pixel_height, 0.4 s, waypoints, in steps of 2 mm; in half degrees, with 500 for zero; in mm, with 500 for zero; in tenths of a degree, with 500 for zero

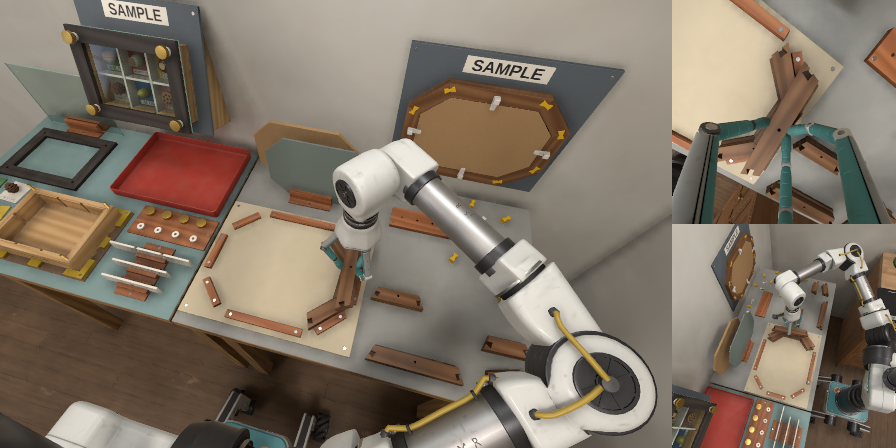R 46 666 319, 1 100 0, 98 -1 -18, 20, tips 0 -29 199, 7 8 196, -6 8 196. Base. Camera 1583, 1 84 55, 100 -1 0

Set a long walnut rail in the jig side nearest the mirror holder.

R328245459501580500485t500531490i502480496m498480496 B500500500
